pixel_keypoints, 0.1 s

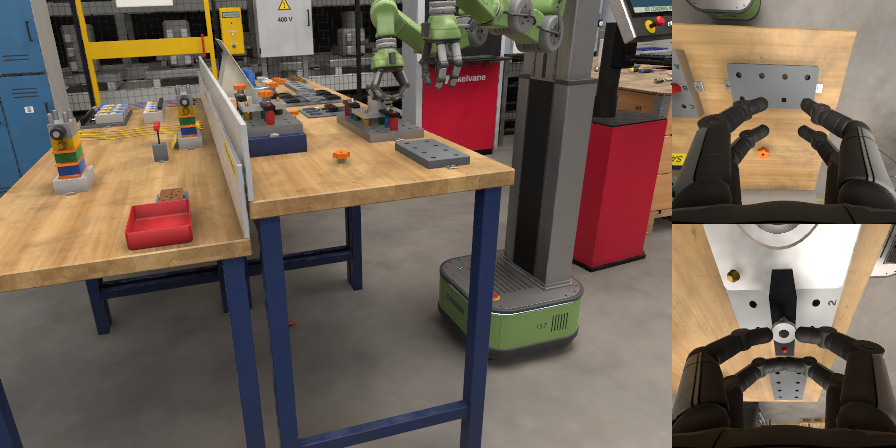R 160 -363 1561, 8 99 15, 96 -11 24, 21, tips 18 -18 131, 18 19 131, -18 6 130, -18 -6 130. L 251 -343 1261, 4 93 37, 28 34 -90, 36, tips 18 26 147, 18 -26 147, -18 -26 147, -18 26 147. Base. Camera 1225, -4 -93 -37

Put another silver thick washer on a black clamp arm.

R550256500548319501557317499t500507497i500489495m500491495r500509495 L604207500609288497596285503t500500500i500499500m500500500r500500500 B500500500
